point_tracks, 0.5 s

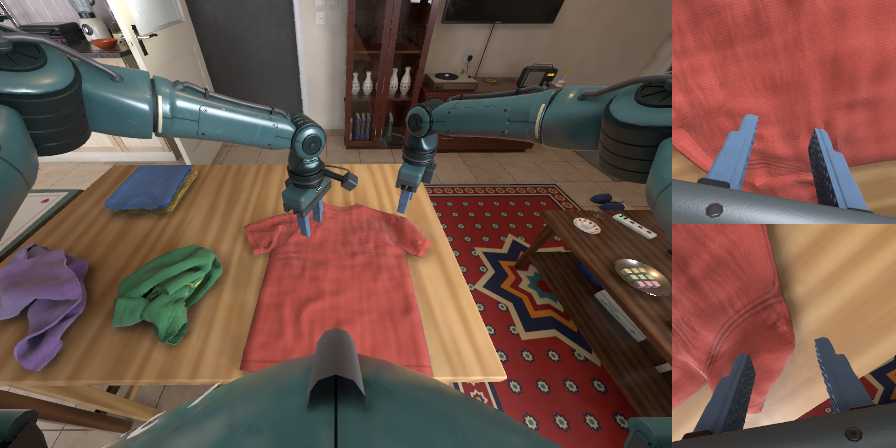R 177 -57 627, 0 70 71, 46 -63 63, 50. L -55 -1 563, 0 70 71, -46 63 -62, 42. Base. Head 0 45. Camera 1281, 0 -71 -71
0: (415.6, 158.4, 0.542)
1: (400.6, 208.7, 0.605)
2: (408.3, 192.9, 0.649)
10: (306.3, 179.1, 0.478)
11: (303.3, 231.6, 0.544)
12: (317.6, 214.3, 0.583)
base: (0.000, 0.000, 0.000)
head: (0.000, 0.787)

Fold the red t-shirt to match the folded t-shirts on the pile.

0: (424.9, 159.6, 0.524)
1: (404.5, 209.3, 0.593)
2: (419.8, 196.1, 0.627)
10: (332.4, 197.9, 0.420)
11: (321.8, 251.9, 0.490)
12: (343.3, 235.2, 0.521)
